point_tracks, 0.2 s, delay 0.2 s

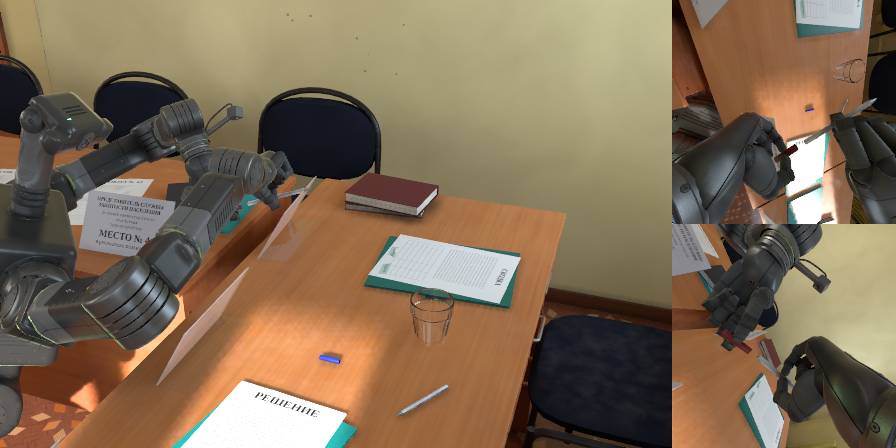R -108 -48 1390, 41 56 72, -14 -74 66, 0, tips 19 37 106, 20 55 108, 6 45 63, -10 43 56, -22 42 51. L -200 -18 1386, 30 65 -70, -28 -64 -72, 0, tips 18 -35 106, 19 -55 108, 6 -45 63, -10 -43 56, -22 -42 51. Camera 865, -1 -89 -46
0: (245.8, 157.9, 1.304)
1: (278.1, 201.3, 1.384)
2: (277.2, 193.7, 1.397)
3: (0.019, 0.037, 0.106)
4: (0.020, 0.055, 0.108)
5: (0.006, 0.045, 0.063)
6: (-0.010, 0.043, 0.056)
7: (-0.022, 0.042, 0.051)
10: (216.3, 174.8, 1.470)
11: (226.4, 209.8, 1.379)
12: (230.4, 216.7, 1.393)
13: (0.018, -0.035, 0.106)
14: (0.019, -0.055, 0.108)
15: (0.006, -0.045, 0.063)
16: (-0.010, -0.043, 0.056)
17: (-0.022, -0.042, 0.051)

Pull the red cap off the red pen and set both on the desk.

0: (251.1, 160.3, 1.284)
1: (287.5, 205.4, 1.356)
2: (287.1, 197.9, 1.370)
3: (0.020, 0.042, 0.103)
4: (0.020, 0.049, 0.104)
10: (217.7, 160.9, 1.498)
11: (225.2, 202.8, 1.420)
12: (229.6, 208.2, 1.436)
13: (0.019, -0.048, 0.099)
14: (0.022, -0.042, 0.100)
17: (-0.021, -0.041, 0.051)
